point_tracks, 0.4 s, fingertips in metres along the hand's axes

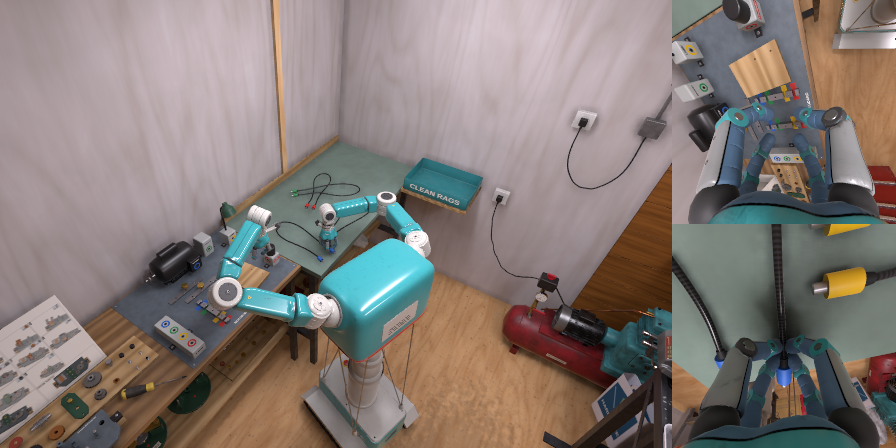R -36 120 1920, 2 81 59, 99 5 -10, 9, tips 0 -10 122, 10 0 121, 0 12 123, -12 0 123. L -311 107 1501, -20 61 76, 97 21 9, 34, tips 0 24 123, 23 0 123, 0 -24 123, -24 0 123. Base. Camera 2226, 4 -76 -65
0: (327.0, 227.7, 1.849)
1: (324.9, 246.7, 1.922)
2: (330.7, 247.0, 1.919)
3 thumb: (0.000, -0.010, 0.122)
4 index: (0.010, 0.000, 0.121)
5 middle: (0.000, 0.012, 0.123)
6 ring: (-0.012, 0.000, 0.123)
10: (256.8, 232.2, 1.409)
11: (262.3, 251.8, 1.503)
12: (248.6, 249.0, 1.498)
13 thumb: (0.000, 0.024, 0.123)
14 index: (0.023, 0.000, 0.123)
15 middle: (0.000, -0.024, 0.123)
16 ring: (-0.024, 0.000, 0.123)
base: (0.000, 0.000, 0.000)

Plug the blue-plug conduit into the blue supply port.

0: (327.6, 229.1, 1.858)
1: (323.9, 247.9, 1.932)
2: (332.8, 248.3, 1.927)
3 thumb: (0.000, -0.023, 0.123)
4 index: (0.023, 0.000, 0.122)
5 middle: (0.000, 0.023, 0.123)
6 ring: (-0.023, 0.000, 0.123)
10: (256.8, 232.2, 1.409)
11: (262.3, 251.8, 1.503)
12: (248.6, 249.1, 1.499)
14 index: (0.024, 0.000, 0.123)
15 middle: (0.000, -0.023, 0.123)
